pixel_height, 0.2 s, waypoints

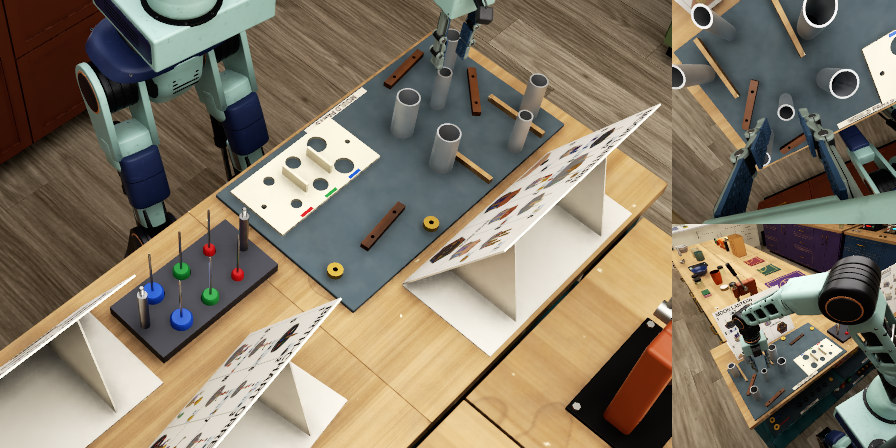R 330 1391 1399, 0 100 1, -85 1 -52, 43. Base. Camera 1539, 7 81 58, 100 -9 0

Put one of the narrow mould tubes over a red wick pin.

R449053144500500500500 B500500500
